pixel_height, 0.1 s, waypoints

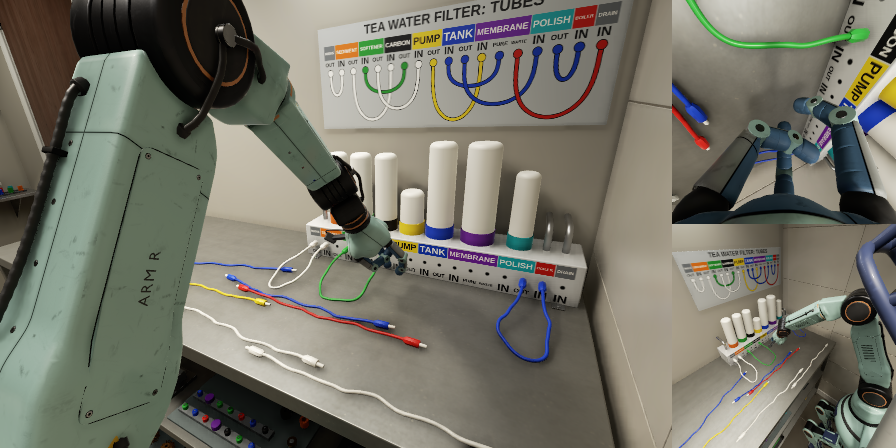R 94 353 637, 44 86 27, 74 -52 43, 31, tips 0 29 102, 19 10 147, -18 11 147. Base. Camera 430, -2 35 94, 100 6 0

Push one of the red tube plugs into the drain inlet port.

R401294078496563510501t500499500i500499499m500500500 B500500500
